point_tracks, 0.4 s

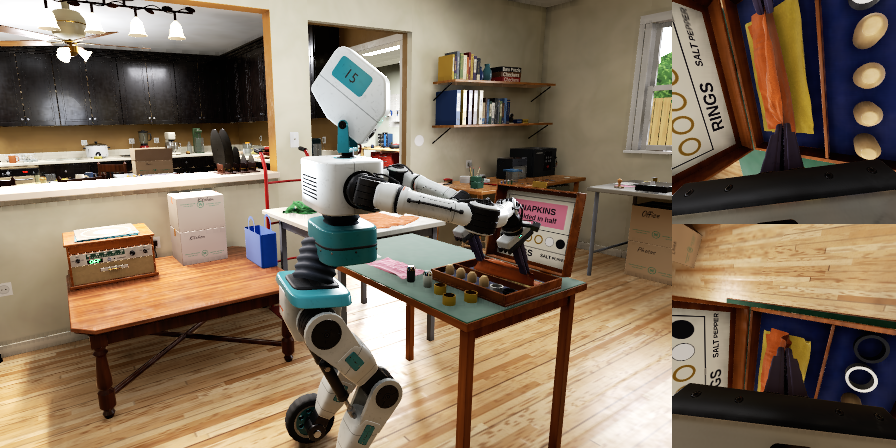R 658 159 1578, 39 82 42, -76 55 -36, 2. L 555 127 1741, 40 81 42, -75 55 -36, 2. Base. Camera 578, -2 -98 -21
0: (515.5, 241.0, 1.528)
1: (525.1, 266.7, 1.582)
2: (521.3, 270.4, 1.574)
10: (470.3, 230.7, 1.691)
11: (477.1, 257.5, 1.737)
12: (480.7, 254.2, 1.745)
base: (0.000, 0.000, 0.000)

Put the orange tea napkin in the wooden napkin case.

0: (511.3, 248.9, 1.525)
1: (521.2, 274.5, 1.578)
2: (517.2, 278.3, 1.570)
10: (466.7, 237.7, 1.687)
11: (473.4, 264.6, 1.732)
12: (477.2, 261.1, 1.741)
